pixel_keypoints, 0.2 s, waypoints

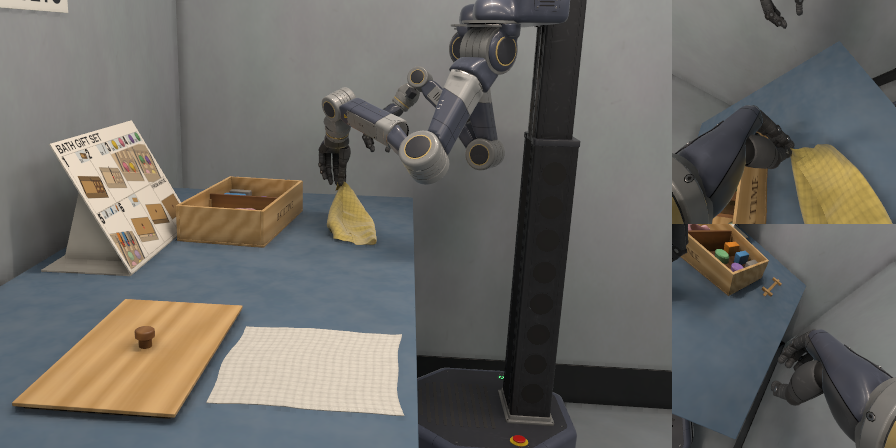R 134 -233 2140, -2 98 21, -100 -4 7, 30, tips 15 24 124, 21 69 125, 4 69 125, -13 70 121, -28 72 109. L 14 -116 1869, 2 97 22, 13 22 -97, 0, tips 13 -42 124, 22 -50 126, 5 -50 125, -12 -47 122, -28 -49 109. Base. Camera 475, 2 -97 -26

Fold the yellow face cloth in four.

R545325501553384501534384501t500500500i500499500m500500500r500500500l500500500 L501372512503439511502438511t507465481i497520489m500510495r500500500l500500500 B500500500
